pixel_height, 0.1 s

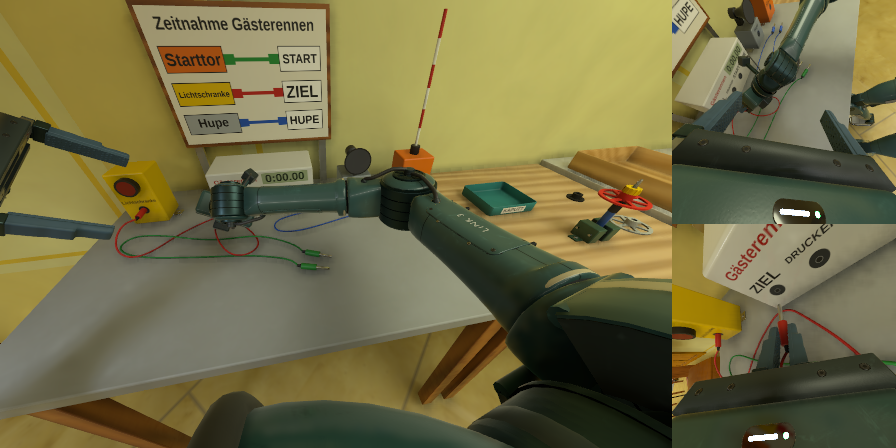R -285 342 467, -48 60 64, 85 51 15, 12. L -295 149 255, 65 61 46, 27 38 -89, 110. Base. Camera 394, 0 62 78, 100 0 0

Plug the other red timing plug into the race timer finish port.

R226210052503503501488 L108190245 B500500500
